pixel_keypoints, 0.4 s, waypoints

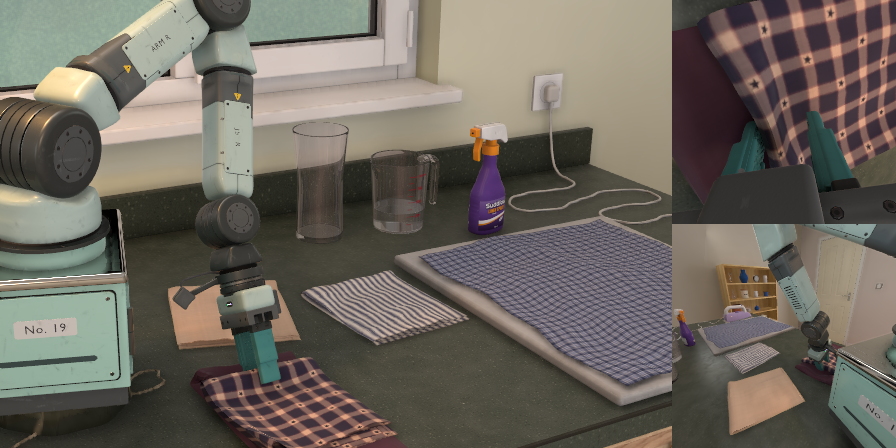R -106 215 1572, 22 97 -4, 49 -15 -86, 40. Camera 767, 2 -94 -34

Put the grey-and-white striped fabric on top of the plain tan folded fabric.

R411554509417675513435675513
